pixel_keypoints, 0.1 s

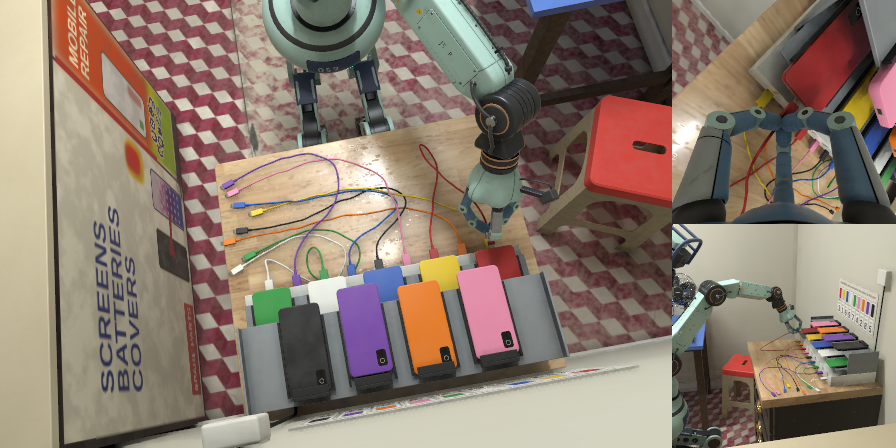R 274 14 988, 6 74 67, -88 35 -31, 0, tips 0 -11 133, 7 2 132, -6 3 134. Base. Camera 1054, -7 -28 -96

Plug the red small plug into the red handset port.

R657427504651504503644508504t500509495i492497494m513493491 B500500500
